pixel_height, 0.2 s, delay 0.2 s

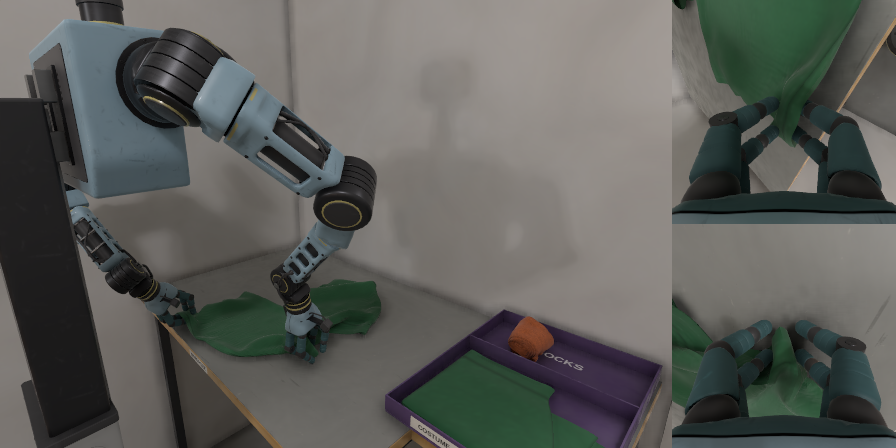R -74 550 820, 15 97 17, -63 23 -74, 23, tips 19 -20 131, 19 20 131, -19 20 131, -19 -20 131. L -443 534 990, 36 77 53, -44 64 -63, 11, tips 19 15 131, 19 -13 130, -19 -13 130, -19 13 130. Base. Camera 574, -1 27 96, 100 3 0

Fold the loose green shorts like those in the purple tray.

R309350024498500502514t500492500i500508500m500507500r500493500 L184313040500500500518t500508501i500489501m500490501r500511501
